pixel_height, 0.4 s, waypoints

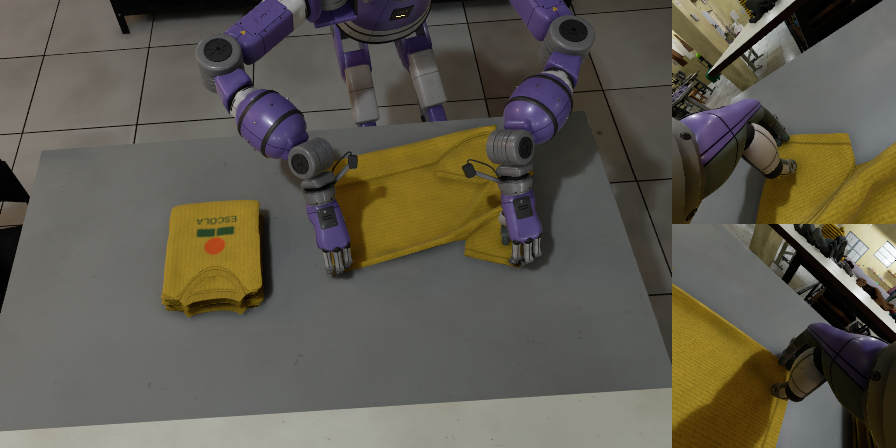R -63 1220 765, 0 100 -1, 26 -1 -96, 31, tips 15 24 125, 21 70 125, 4 70 125, -13 70 122. L 286 1220 767, 0 100 -1, -26 1 97, 31, tips 15 -24 124, 21 -70 125, 4 -70 125, -12 -70 122. Base. Camera 1237, -5 82 57, 100 6 0

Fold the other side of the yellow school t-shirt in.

R338255014500500500499t501502500i500499500m500498500r500498500 L509249014500500500499t500498500i500501500m500502500r500501500
